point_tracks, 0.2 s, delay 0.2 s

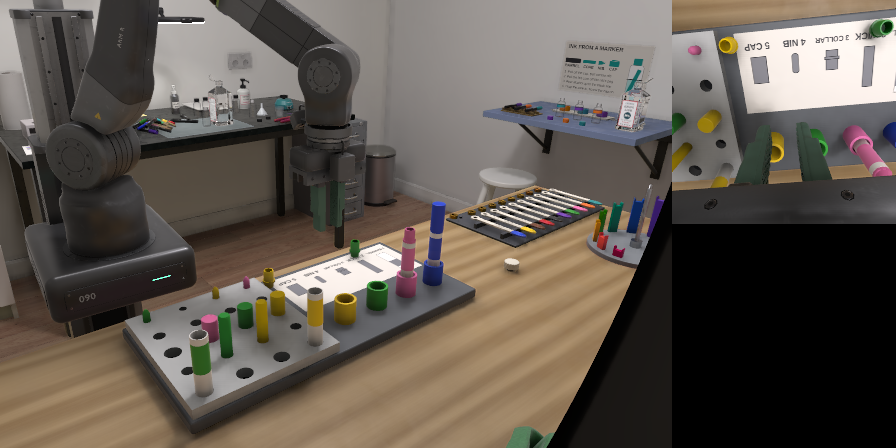R -13 -6 825, -1 92 38, 79 -23 57, 22. Camera 464, 1 -92 -39
0: (327.4, 144.4, 0.779)
1: (316.0, 222.4, 0.813)
2: (337.2, 216.5, 0.837)

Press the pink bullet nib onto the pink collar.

0: (262.7, 169.4, 0.789)
1: (253.9, 245.4, 0.823)
2: (276.6, 238.9, 0.847)
